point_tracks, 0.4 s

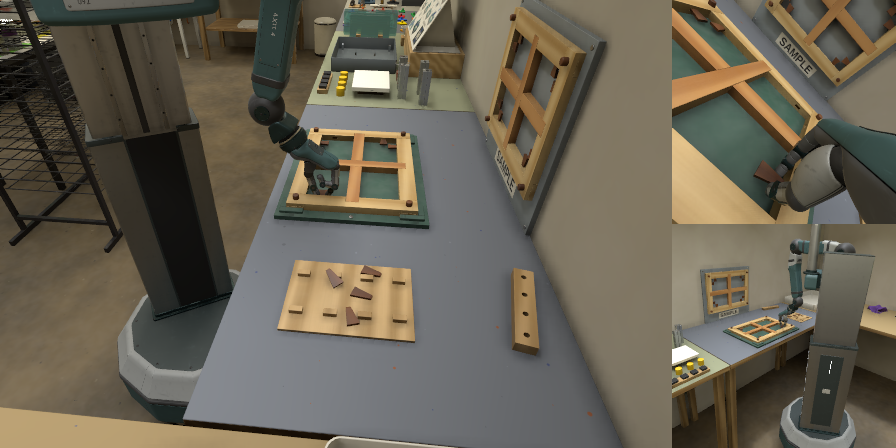R -32 -75 968, -2 81 58, 100 7 -6, 2, tips 15 35 124, 16 60 125, 6 44 73. Base. Camera 1366, 1 -79 -62
0: (321.2, 144.6, 0.898)
1: (316.7, 191.0, 0.968)
2: (326.0, 191.6, 0.967)
3: (0.015, 0.035, 0.124)
4: (0.016, 0.060, 0.125)
5: (0.006, 0.044, 0.073)
base: (0.000, 0.000, 0.000)

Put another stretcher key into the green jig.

0: (321.7, 146.1, 0.898)
1: (317.6, 192.3, 0.969)
2: (326.0, 192.8, 0.968)
3: (0.015, 0.036, 0.124)
4: (0.015, 0.058, 0.125)
